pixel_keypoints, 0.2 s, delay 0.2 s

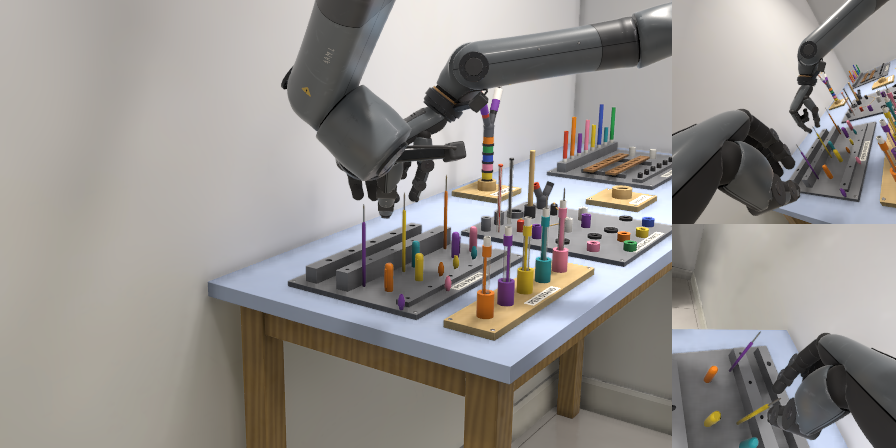R 107 -50 1459, 1 96 28, -100 1 -3, 5, tips 17 31 124, 25 62 125, 6 44 75, -13 40 66. L 59 -32 1129, 11 68 72, 9 72 -69, 14, tips 17 -32 124, 25 -62 124, 6 -62 125, -14 -63 121. Camera 491, -1 -96 -28

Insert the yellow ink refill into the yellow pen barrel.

R567339500573451500560451500t500507500i499494500m500500499r500500499 L539347500548472501545447498t500500499i500500501m500500500r500500500
